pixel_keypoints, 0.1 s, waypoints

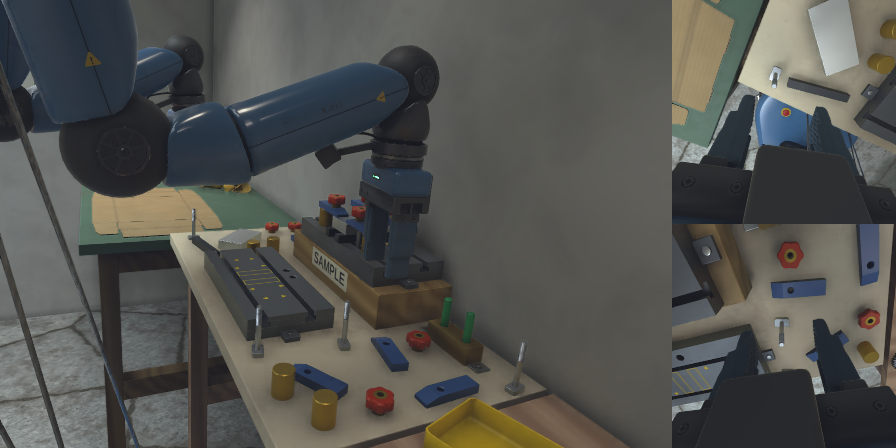R 63 46 625, -9 96 27, 37 28 -89, 54. L -287 -106 985, 0 94 33, 67 24 -70, 54. Base. Camera 1046, 8 -96 -27

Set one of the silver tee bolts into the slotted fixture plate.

R596415534574539513593557553 L355354518366445529356439507 B500500500
